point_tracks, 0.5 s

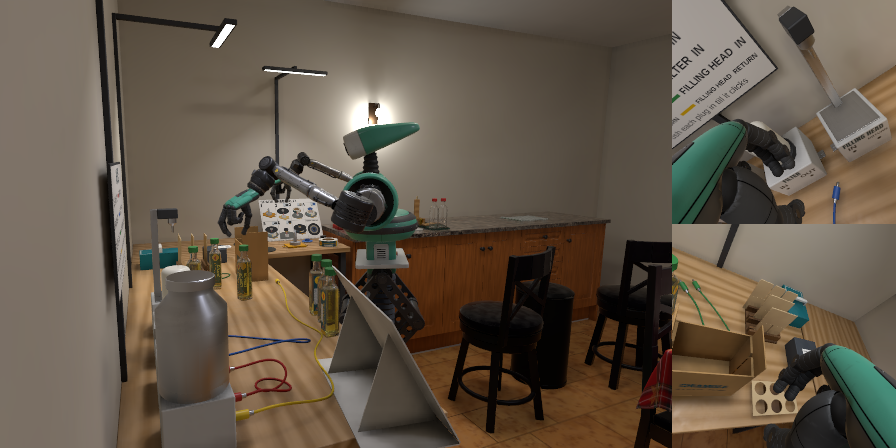R -259 -114 2094, -1 99 14, -99 -3 11, 32, tips 14 23 124, 24 70 125, 6 70 126, -10 40 66, -22 39 59. L -307 23 1353, -4 98 17, 90 -4 44, 32, tips 15 -23 124, 24 -70 125, 6 -70 125, -10 -40 66, -22 -40 60. Base. Camera 547, 1 -99 -15
0: (280.2, 173.6, 2.076)
1: (285.8, 199.1, 2.091)
2: (275.1, 198.9, 2.096)
3: (0.014, 0.023, 0.124)
4: (0.024, 0.070, 0.125)
5: (0.006, 0.070, 0.126)
6: (-0.010, 0.040, 0.066)
7: (-0.022, 0.039, 0.059)
10: (235.1, 191.5, 1.333)
11: (243.4, 230.0, 1.365)
12: (226.7, 230.8, 1.342)
13: (0.015, -0.023, 0.124)
14: (0.024, -0.070, 0.125)
15: (0.006, -0.070, 0.125)
16: (-0.010, -0.040, 0.066)
17: (-0.022, -0.040, 0.060)
base: (0.000, 0.000, 0.000)

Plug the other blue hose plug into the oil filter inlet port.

0: (280.3, 173.5, 2.075)
1: (285.9, 199.0, 2.089)
2: (275.2, 198.8, 2.095)
3: (0.015, 0.023, 0.124)
7: (-0.021, 0.040, 0.058)
10: (235.2, 191.5, 1.332)
11: (243.5, 230.1, 1.364)
12: (226.7, 230.9, 1.341)
17: (-0.021, -0.040, 0.060)
base: (0.002, -0.007, -0.044)
